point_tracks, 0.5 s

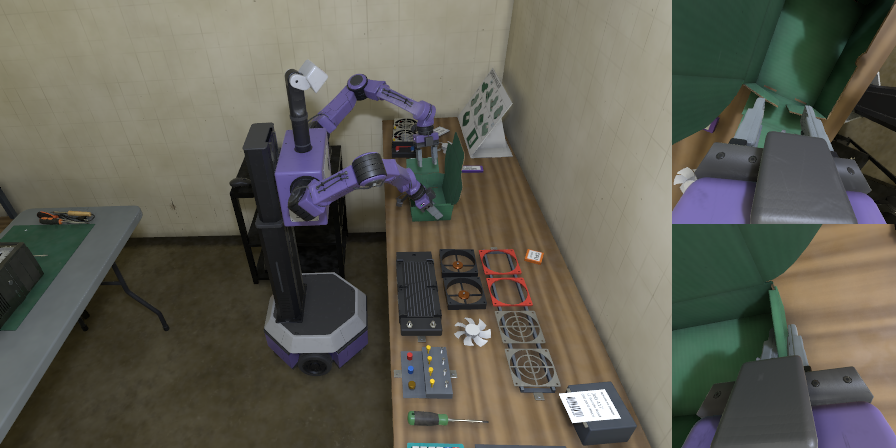R 398 -40 1826, 68 59 43, -3 62 -78, 13. L 380 -256 1952, 13 92 37, -98 18 -11, 53. Base. Camera 1964, -8 -78 -62
0: (418.3, 193.8, 1.774)
1: (436.4, 210.1, 1.839)
2: (437.6, 215.3, 1.813)
10: (424.5, 133.0, 1.908)
11: (417.8, 163.0, 1.948)
12: (434.6, 160.0, 1.956)
base: (0.000, 0.000, 0.000)

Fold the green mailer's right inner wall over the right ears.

0: (418.3, 194.7, 1.778)
1: (437.0, 211.0, 1.840)
2: (438.0, 215.6, 1.817)
10: (420.6, 123.6, 1.950)
11: (422.7, 153.1, 1.967)
12: (430.9, 150.1, 1.987)
base: (0.000, 0.000, -0.001)
